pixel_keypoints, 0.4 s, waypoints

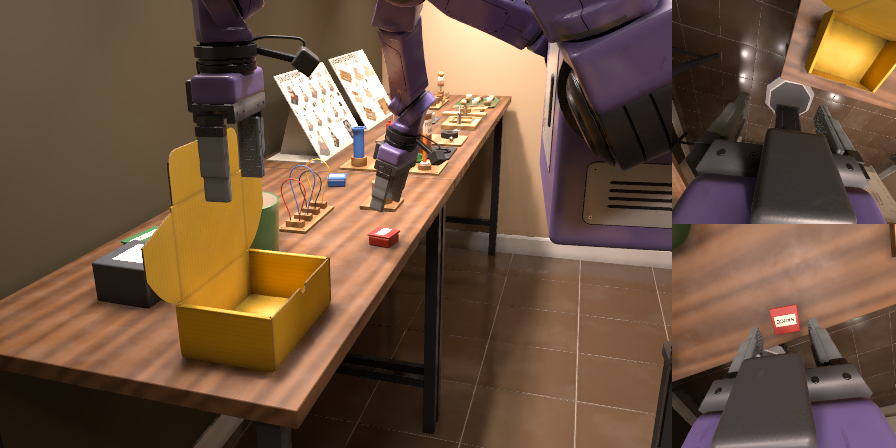R 103 -50 1381, -21 87 45, 51 -29 81, 66. L -116 -53 780, 3 94 33, 25 -33 91, 94. Base. Camera 508, -3 -94 -33

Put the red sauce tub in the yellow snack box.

R562434518540520519557502515 L392274500418412500380451500
